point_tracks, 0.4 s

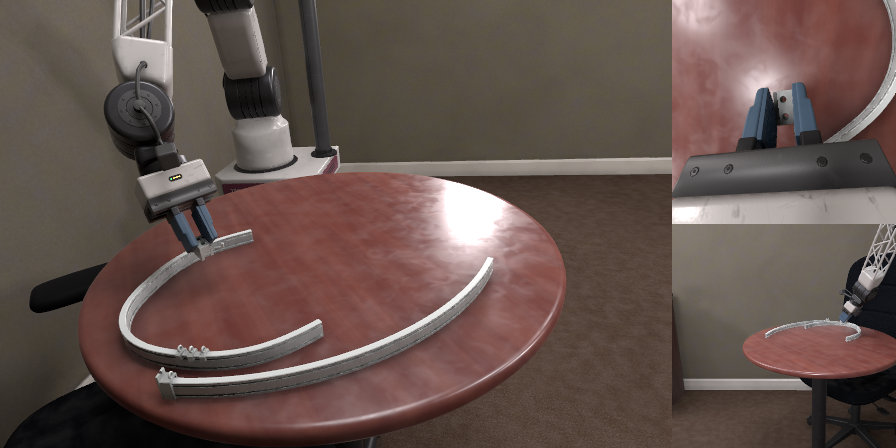R -196 20 649, 46 89 -5, -76 36 -53, 19. Camera 1134, -10 -90 -43
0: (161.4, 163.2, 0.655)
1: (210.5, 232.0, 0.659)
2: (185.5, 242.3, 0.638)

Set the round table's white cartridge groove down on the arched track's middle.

0: (108.8, 183.4, 0.598)
1: (149.2, 265.5, 0.594)
2: (122.6, 273.6, 0.582)
